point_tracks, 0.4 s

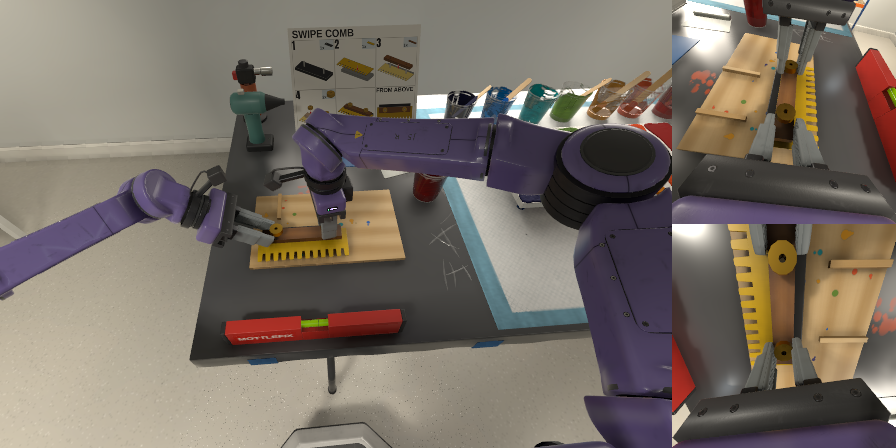R -18 4 651, 0 61 79, -25 -76 59, 25. L -139 17 650, 81 30 50, 8 79 -61, 27. Base. Head -5 52. Camera 565, 0 -61 -79
0: (324.4, 182.1, 0.556)
1: (328.6, 233.9, 0.638)
2: (323.4, 216.6, 0.664)
10: (204.0, 212.5, 0.591)
11: (264.5, 241.5, 0.636)
12: (265.8, 222.4, 0.665)
base: (0.000, 0.000, 0.000)
head: (-0.087, 0.908)

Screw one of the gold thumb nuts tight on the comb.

0: (324.3, 182.1, 0.556)
1: (322.0, 227.7, 0.647)
2: (329.7, 222.5, 0.655)
10: (204.1, 212.5, 0.591)
11: (264.9, 235.9, 0.644)
12: (265.5, 227.7, 0.656)
head: (-0.085, 0.906)
